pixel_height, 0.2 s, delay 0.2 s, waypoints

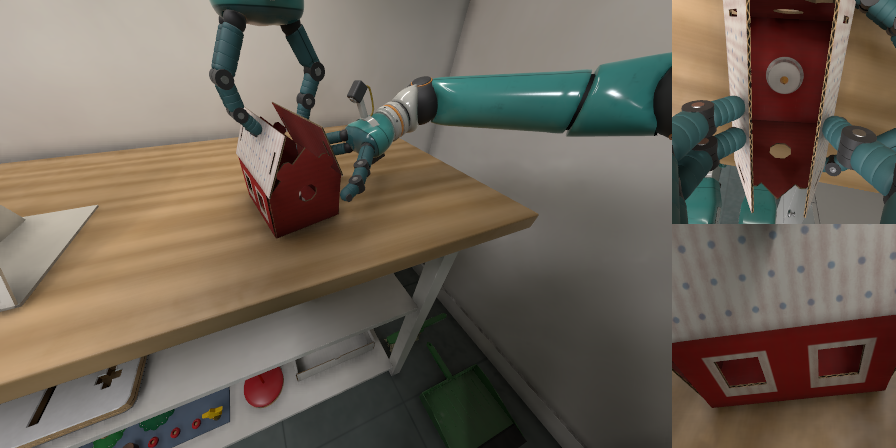R -35 161 324, -79 34 -50, -51 8 86, 126, tips 0 -91 135, 12 92 134, -12 93 135. L -73 71 304, 1 100 -1, 85 0 53, 50, tips 0 34 146, 12 -33 147, -12 -33 146. Base. Head -32 39. Camera 205, 0 63 78, 100 0 0

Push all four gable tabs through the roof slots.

R308178039500500499500t500507506i500490507m500490507 L276115134501500500497t500498500i500501499m500500500 B500500500
